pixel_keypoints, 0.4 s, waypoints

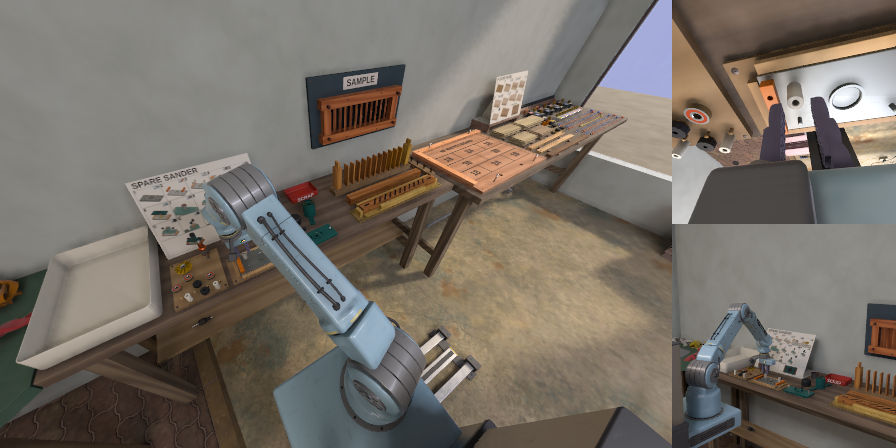R -352 104 816, 0 72 70, 84 -37 39, 24. Base. Camera 688, 0 -72 -70

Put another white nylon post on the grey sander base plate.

R359541374368580386382571389 B500500500
